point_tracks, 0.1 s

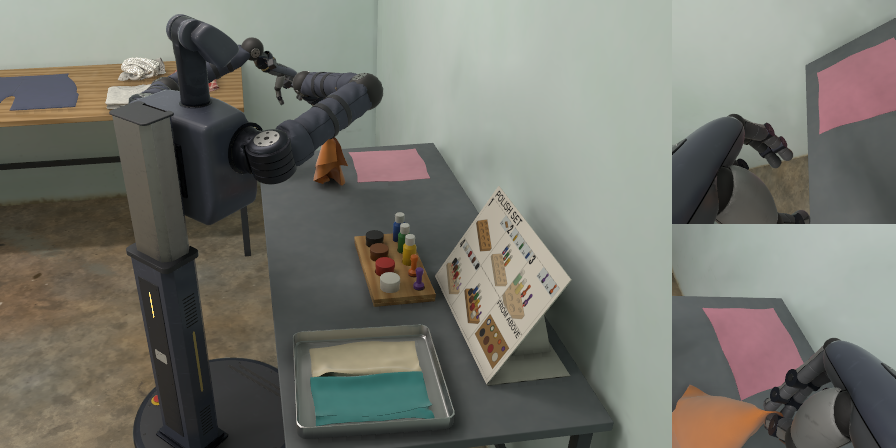R -11 -301 2209, 8 83 55, 72 -44 55, 0, tips 17 33 124, 24 45 124, 6 43 124, -10 43 56, -22 42 51. L -155 -427 2358, 8 83 55, -87 33 -37, 50, tips 15 -14 124, 24 -79 126, 7 -80 125, -10 -40 66, -22 -39 60. Base. Camera 1070, -1 -86 -50
0: (328.3, 93.5, 2.143)
1: (329.4, 129.7, 2.204)
2: (333.9, 127.5, 2.214)
3: (0.017, 0.033, 0.124)
4: (0.024, 0.045, 0.124)
5: (0.006, 0.043, 0.124)
6: (-0.010, 0.043, 0.056)
7: (-0.022, 0.042, 0.051)
10: (285.3, 63.7, 2.292)
11: (280.2, 100.3, 2.345)
12: (298.7, 94.8, 2.371)
13: (0.015, -0.014, 0.124)
14: (0.024, -0.079, 0.126)
15: (0.007, -0.080, 0.125)
16: (-0.010, -0.040, 0.066)
17: (-0.022, -0.039, 0.060)
base: (0.000, 0.000, 0.000)

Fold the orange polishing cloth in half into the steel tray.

0: (328.0, 100.6, 2.126)
1: (329.1, 137.0, 2.186)
2: (333.6, 134.7, 2.197)
3: (0.017, 0.051, 0.117)
4: (0.021, 0.038, 0.121)
5: (0.005, 0.038, 0.120)
7: (-0.022, 0.041, 0.051)
10: (284.4, 67.7, 2.275)
11: (279.2, 104.4, 2.328)
12: (297.9, 99.0, 2.354)
13: (0.015, -0.015, 0.124)
14: (0.024, -0.079, 0.125)
16: (-0.010, -0.041, 0.065)
17: (-0.021, -0.039, 0.060)
